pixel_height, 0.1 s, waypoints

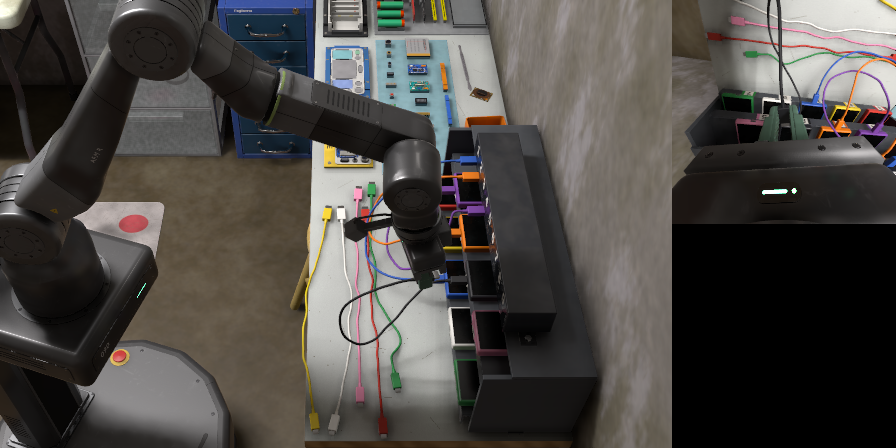R 131 971 726, 15 99 4, -23 -1 97, 15. Camera 1158, 0 76 65, 100 0 0

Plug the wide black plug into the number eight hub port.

R465283193500525498485
